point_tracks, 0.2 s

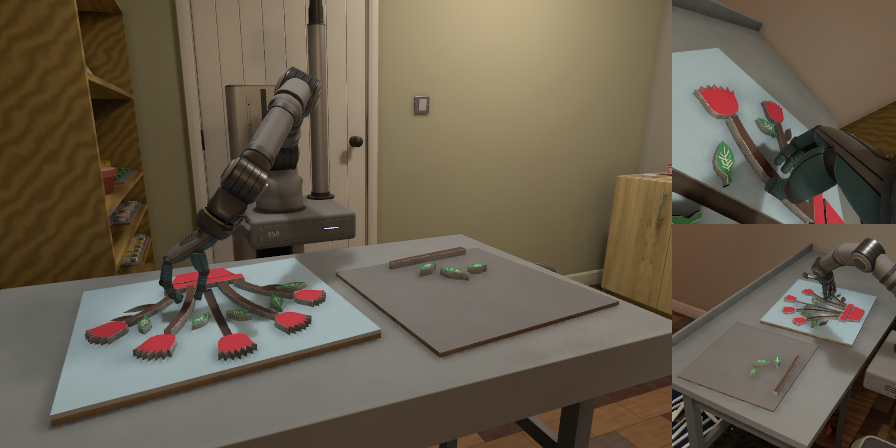R -251 120 711, 1 97 25, -98 6 -21, 17, tips 13 24 105, 18 55 105, 4 54 105. Base. Camera 329, -2 -97 -24
0: (179.7, 225.4, 0.681)
1: (198.5, 292.7, 0.715)
2: (175.4, 294.9, 0.707)
3: (0.013, 0.024, 0.105)
4: (0.018, 0.055, 0.105)
5: (0.004, 0.054, 0.105)
base: (0.000, 0.000, 0.000)

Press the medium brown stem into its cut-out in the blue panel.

0: (183.9, 224.6, 0.683)
1: (203.0, 291.8, 0.716)
2: (179.9, 294.2, 0.709)
4: (0.018, 0.054, 0.105)
